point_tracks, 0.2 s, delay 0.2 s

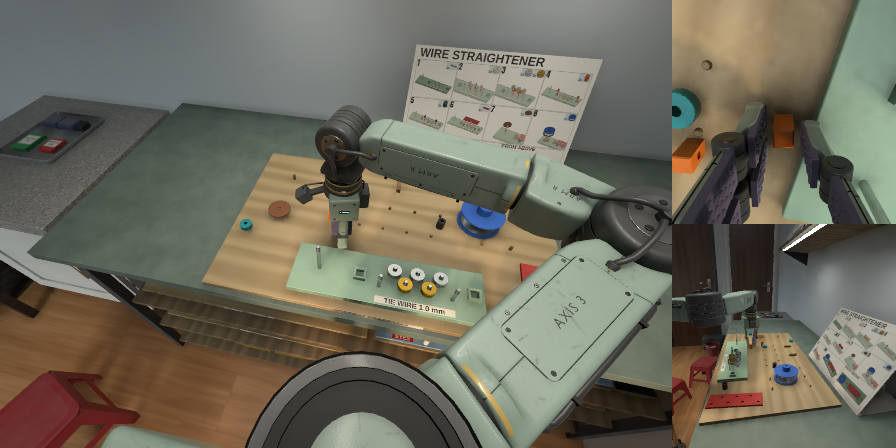R 13 24 638, 0 63 77, 4 77 -63, 24. Base. Camera 1316, 0 -63 -77
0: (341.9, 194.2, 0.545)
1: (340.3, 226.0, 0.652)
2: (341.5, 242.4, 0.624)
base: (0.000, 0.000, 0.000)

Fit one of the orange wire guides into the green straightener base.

0: (341.9, 195.1, 0.546)
1: (340.5, 229.2, 0.649)
2: (341.3, 240.2, 0.630)
